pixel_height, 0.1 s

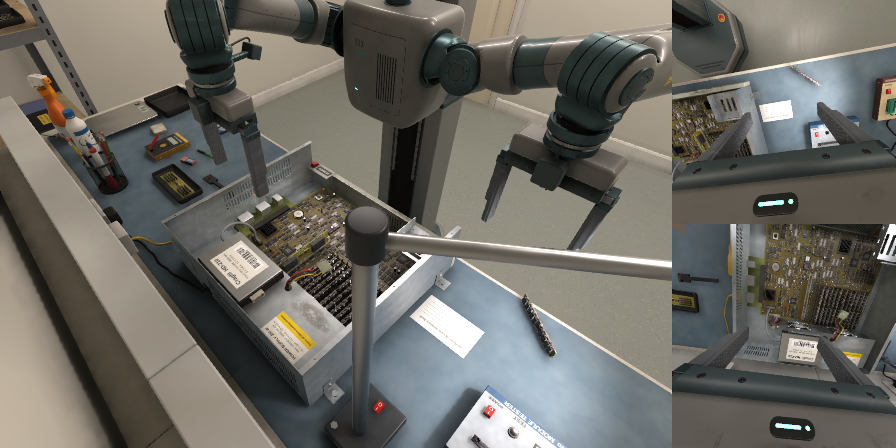R -195 421 557, 0 100 0, 70 0 -72, 128. L 290 443 406, 0 100 0, 68 0 -73, 121. Camera 677, -2 71 70, 100 3 0

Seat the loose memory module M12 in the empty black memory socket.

R239171256500500500500 L527237226500514500493
